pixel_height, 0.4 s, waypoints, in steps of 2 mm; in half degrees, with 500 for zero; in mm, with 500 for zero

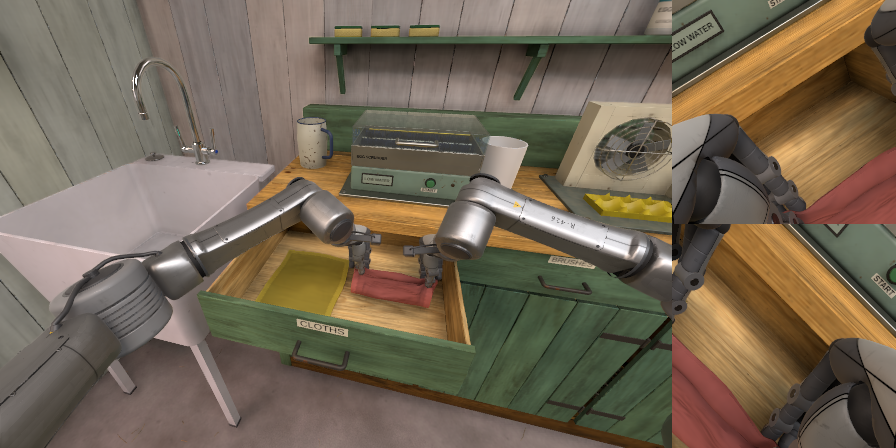R 215 467 496, 7 100 1, 7 -2 100, 4, tips 16 33 135, 25 52 135, 7 53 136, -11 52 132. L 65 467 534, 14 99 -2, -32 3 -95, 0, tips 17 -40 136, 25 -56 136, 7 -57 136, -11 -51 132. Camera 1254, 0 54 84, 100 0 0

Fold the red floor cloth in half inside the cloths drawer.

R423300375500500500496t501513497i499493497m500495497r500500500 L357289374499500500499t502483494i497511496m499506497r500500500
